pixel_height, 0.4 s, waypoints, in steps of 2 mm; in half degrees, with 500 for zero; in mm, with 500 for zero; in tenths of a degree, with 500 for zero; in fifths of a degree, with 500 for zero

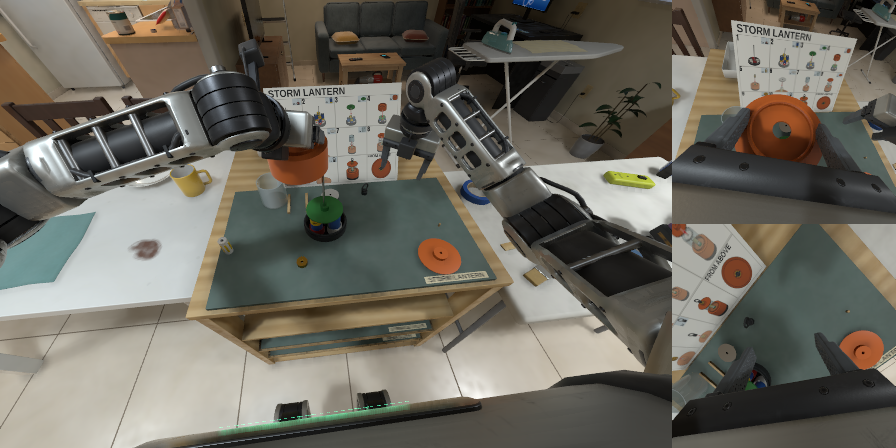R 166 347 462, 4 98 21, 89 6 -45, 82. L -80 228 403, 12 57 81, 99 1 -15, 91. Base. Head -6 51. Camera 1327, 0 78 63, 100 0 0

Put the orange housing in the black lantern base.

R401167490 L319144537501500500490 B500500500
